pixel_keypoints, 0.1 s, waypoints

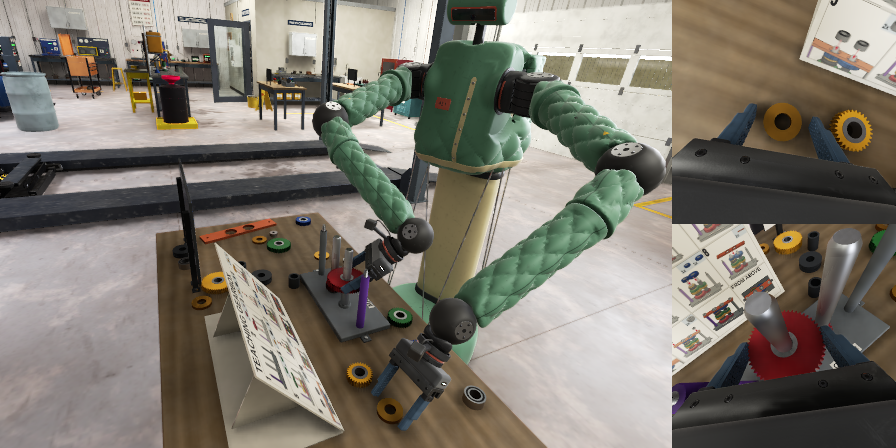R 31 139 944, -79 53 32, 8 -42 90, 97. L 108 359 708, -57 82 4, -52 -40 75, 74. Base. Camera 1395, 6 -90 -43

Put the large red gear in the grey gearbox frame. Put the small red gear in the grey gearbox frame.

R546562518509613525511578511 L589697499539743499569799499 B500500500
